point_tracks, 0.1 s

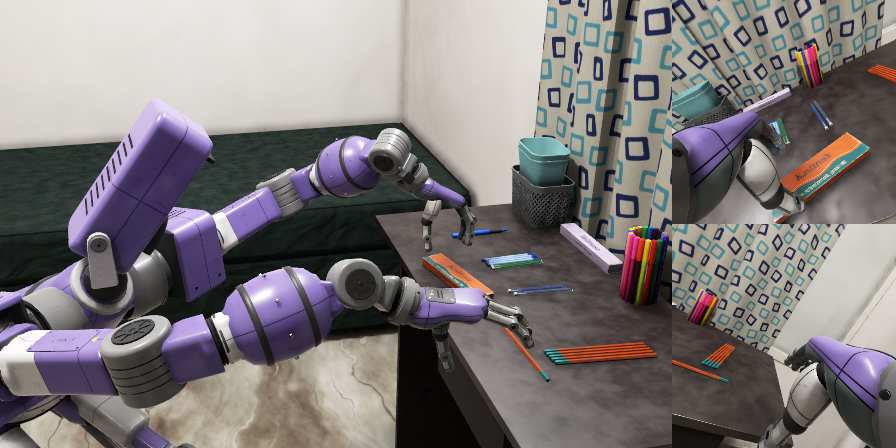R 212 177 1088, 50 77 40, 87 -44 -24, 96, tips 15 -12 123, 21 106 124, 4 106 126, -13 107 122. L 225 35 1526, 9 96 26, -96 15 -23, 68, tips 15 -4 125, 20 -87 126, 4 -87 126, -12 -86 122. Camera 729, -1 -91 -41
0: (446.7, 285.0, 1.040)
1: (447.3, 362.9, 1.102)
2: (521.5, 330.4, 1.074)
3: (0.015, -0.012, 0.123)
4: (0.021, 0.106, 0.124)
5: (0.004, 0.106, 0.126)
6: (-0.013, 0.107, 0.122)
10: (444.3, 182.2, 1.495)
11: (427.0, 244.2, 1.515)
12: (467.8, 237.3, 1.536)
13: (0.015, -0.004, 0.125)
14: (0.020, -0.087, 0.126)
15: (0.004, -0.087, 0.126)
16: (-0.012, -0.086, 0.122)

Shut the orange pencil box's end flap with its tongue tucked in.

0: (446.7, 285.0, 1.040)
1: (447.2, 362.9, 1.102)
2: (521.5, 330.4, 1.074)
10: (445.1, 167.4, 1.482)
11: (421.1, 231.4, 1.499)
12: (475.3, 222.4, 1.526)
13: (0.015, 0.011, 0.123)
14: (0.021, -0.103, 0.125)
15: (0.004, -0.104, 0.125)
16: (-0.012, -0.103, 0.122)
